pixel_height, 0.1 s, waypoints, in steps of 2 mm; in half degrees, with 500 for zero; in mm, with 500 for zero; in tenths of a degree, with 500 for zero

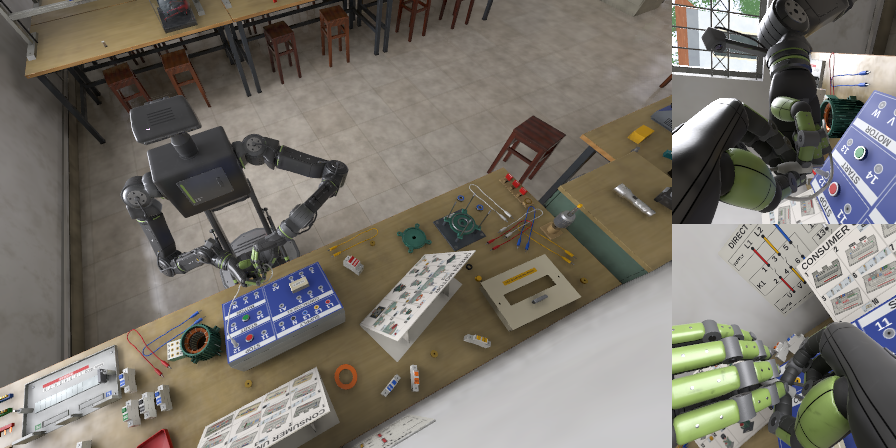R -274 964 392, 97 14 18, 18 1 -98, 0, tips 17 35 106, 19 55 108, 7 45 63, -10 43 56, -22 42 51. L -280 942 396, -17 71 -69, 98 19 -4, 4, tips 15 -37 124, 21 -58 125, 4 -53 125, -13 -51 122, -28 -53 109. Base. Camera 2018, -4 86 51, 100 4 0

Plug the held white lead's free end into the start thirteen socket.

R267270527500500500501t502509495i502491495m500499501r500499500l501499501 L263266538501500500496t501487496i500509497m500504498r500500500l500500500 B500501500
